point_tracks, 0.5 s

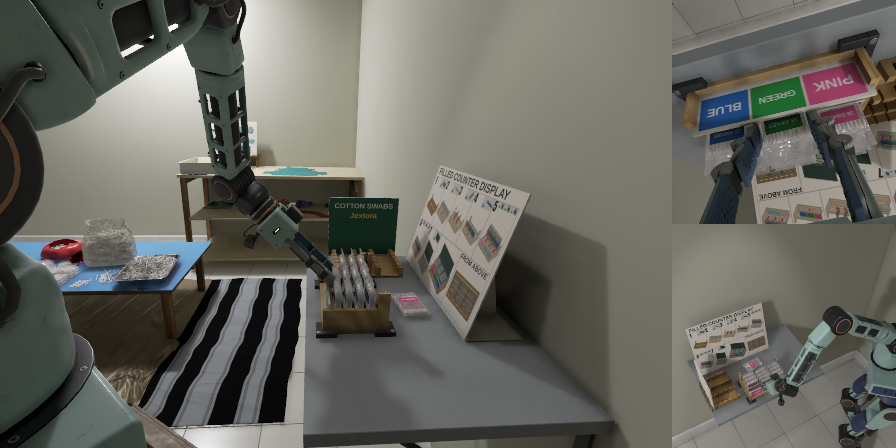R -17 106 754, 68 69 23, -7 -26 96, 56. Base. Camera 400, 3 -96 -28
0: (288.7, 233.9, 0.726)
1: (328.0, 277.7, 0.717)
2: (326.4, 264.2, 0.791)
base: (0.000, 0.000, 0.000)

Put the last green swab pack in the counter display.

0: (288.6, 234.1, 0.726)
1: (327.9, 278.2, 0.716)
2: (326.2, 264.1, 0.793)
